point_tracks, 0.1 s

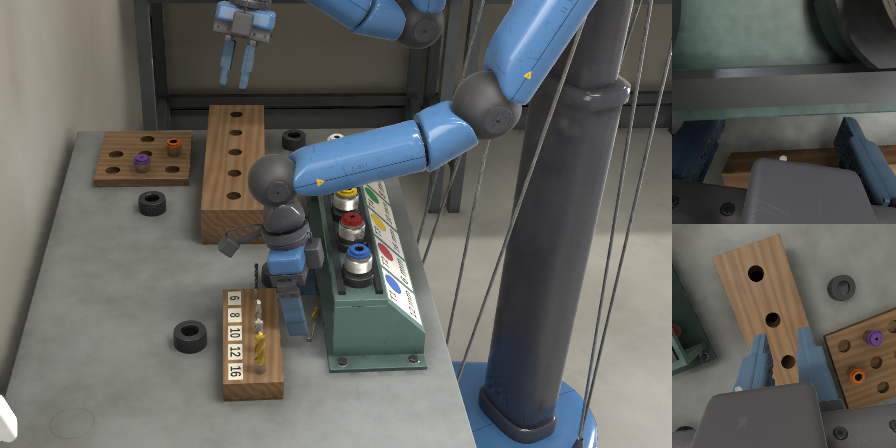R -173 -246 1642, -21 94 26, -98 -21 -3, 23. L -51 127 1476, 16 84 51, -12 53 -84, 91. Base. Camera 947, 4 -84 -54
0: (246.5, 7.5, 1.611)
1: (245.5, 80.8, 1.643)
2: (220.7, 75.4, 1.641)
10: (286.9, 240.5, 1.415)
11: (296.2, 328.6, 1.430)
12: (307.1, 284.6, 1.523)
base: (0.000, 0.000, 0.000)

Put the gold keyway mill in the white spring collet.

10: (288.4, 249.4, 1.422)
11: (297.3, 337.0, 1.438)
12: (308.1, 292.7, 1.530)
